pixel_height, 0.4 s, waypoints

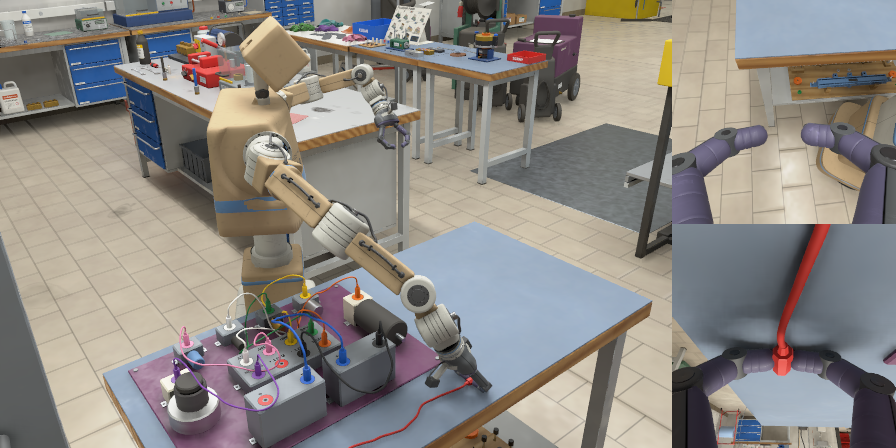R 260 912 1046, 41 87 29, -58 0 82, 9, tips 0 -14 128, 0 12 129. L 188 700 1995, 34 69 -64, -85 -6 -52, 26, tips 0 21 130, 0 -21 131. Base. Camera 906, -2 44 90, 100 4 0

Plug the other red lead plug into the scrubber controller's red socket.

R483360041509510499491t500518489i500473481 L401153193499504498499t500500500i500500500
